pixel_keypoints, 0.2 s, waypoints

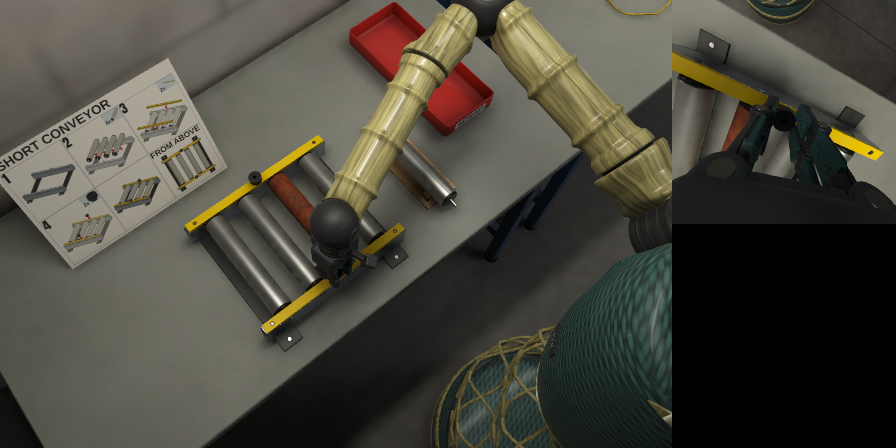R -1 95 1338, 1 41 91, -67 68 -31, 25. Base. Camera 1371, -1 -41 -91

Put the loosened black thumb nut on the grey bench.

R498534499500560497497573501 B500500500
